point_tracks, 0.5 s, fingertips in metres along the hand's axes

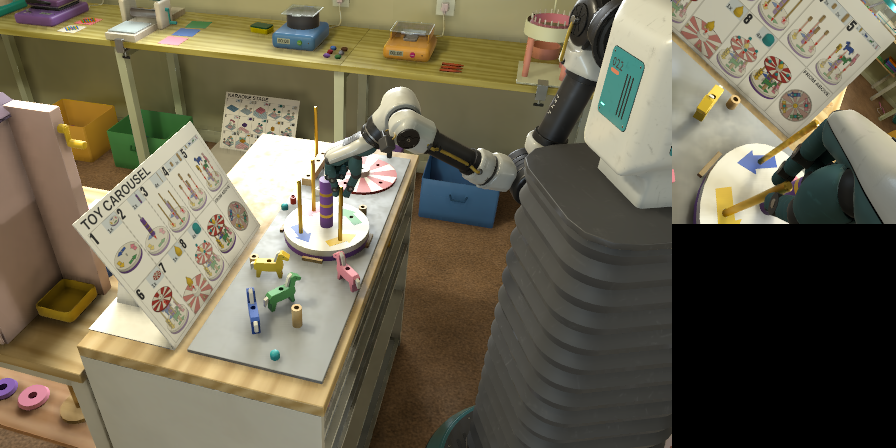R 10 -71 1275, -6 81 58, -99 -12 6, 1, tips 14 34 125, 16 57 127, 6 44 68, -10 42 60, -21 40 54. Base. Camera 1652, 0 -81 -58
0: (343.6, 140.3, 1.205)
1: (344.4, 190.5, 1.274)
2: (334.7, 189.4, 1.276)
3 thumb: (0.014, 0.034, 0.125)
4 index: (0.016, 0.057, 0.127)
5 middle: (0.006, 0.044, 0.068)
6 ring: (-0.010, 0.042, 0.060)
7 little: (-0.021, 0.040, 0.054)
base: (0.000, 0.000, 0.000)

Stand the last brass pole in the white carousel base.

0: (343.5, 140.7, 1.205)
1: (347.2, 191.2, 1.274)
2: (331.8, 189.4, 1.276)
3 thumb: (0.014, 0.027, 0.124)
4 index: (0.015, 0.068, 0.126)
5 middle: (0.006, 0.043, 0.073)
6 ring: (-0.010, 0.041, 0.063)
7 little: (-0.021, 0.040, 0.058)
